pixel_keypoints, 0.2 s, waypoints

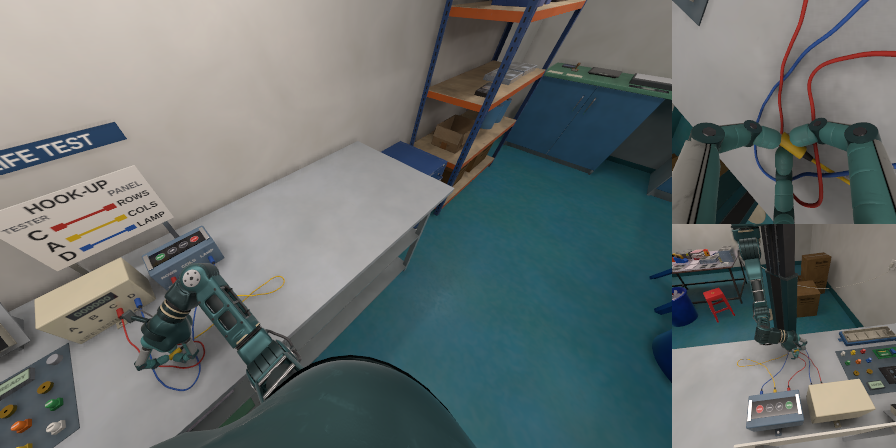R -415 338 570, -26 86 45, 57 -23 79, 12, tips 0 -13 135, 14 8 137, -13 7 137. Base. Camera 682, 0 -68 -74

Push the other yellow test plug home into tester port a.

R329655491327705500337697484t500501500i495497497m506496496 B500500500
